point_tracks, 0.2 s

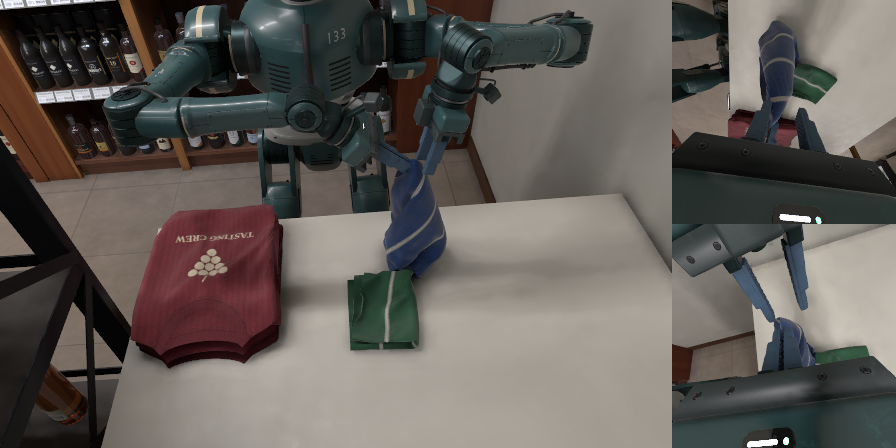R 120 -112 913, 82 39 42, 0 73 -68, 3. L 163 -114 898, -18 74 65, 13 67 -73, 35. Base. Camera 1678, -6 -68 -73
0: (347.9, 131.4, 0.862)
1: (400.1, 158.0, 0.921)
2: (401.3, 166.1, 0.906)
10: (446.8, 99.9, 0.820)
11: (429.4, 168.9, 0.878)
12: (421.4, 151.2, 0.918)
base: (0.000, 0.000, 0.000)

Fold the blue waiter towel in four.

0: (347.4, 130.9, 0.861)
1: (399.8, 158.2, 0.919)
2: (400.7, 165.4, 0.906)
10: (455.0, 92.9, 0.811)
11: (435.9, 167.0, 0.858)
12: (424.1, 141.2, 0.917)
